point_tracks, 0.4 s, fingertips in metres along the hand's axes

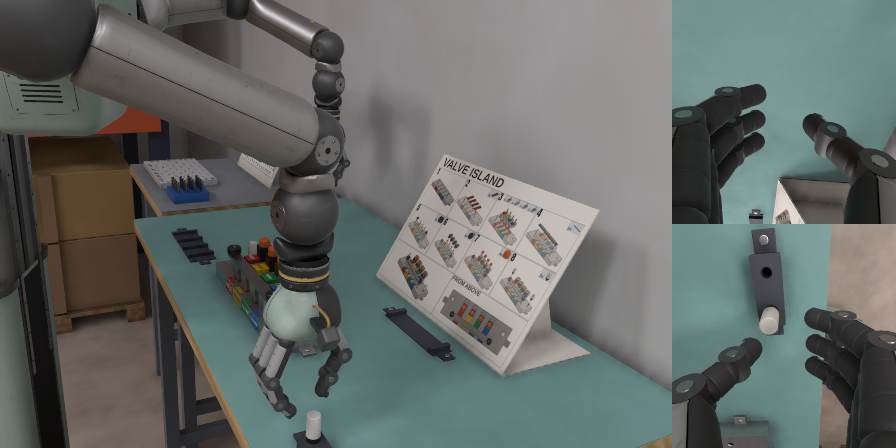R -42 206 756, -3 95 32, -90 11 -42, 36, tips 0 -27 145, 23 25 146, 0 26 147, -23 25 146. L -27 -107 1493, -4 95 32, 89 -11 43, 30, tips 0 25 145, 23 -23 146, 0 -23 147, -23 -23 146. Base. Camera 534, 4 -95 -32
0: (302.6, 301.3, 0.718)
1: (321.5, 384.0, 0.768)
2: (280.1, 394.1, 0.745)
3 thumb: (0.000, -0.027, 0.145)
4 index: (0.023, 0.025, 0.146)
5 middle: (0.000, 0.026, 0.147)
6 ring: (-0.023, 0.025, 0.146)
10: (325.9, 130.6, 1.455)
11: (333.3, 178.6, 1.504)
12: (314.8, 180.2, 1.482)
13 thumb: (0.000, 0.025, 0.145)
14 index: (0.023, -0.023, 0.146)
15 middle: (0.000, -0.023, 0.147)
16 ring: (-0.023, -0.023, 0.146)
base: (0.000, 0.000, 0.000)

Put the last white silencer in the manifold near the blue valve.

0: (314.7, 324.4, 0.731)
1: (332.3, 404.5, 0.780)
2: (292.1, 414.8, 0.757)
10: (326.1, 130.7, 1.455)
11: (333.5, 178.7, 1.504)
12: (314.9, 180.3, 1.483)
13 thumb: (0.000, 0.025, 0.144)
16 ring: (-0.023, -0.023, 0.147)
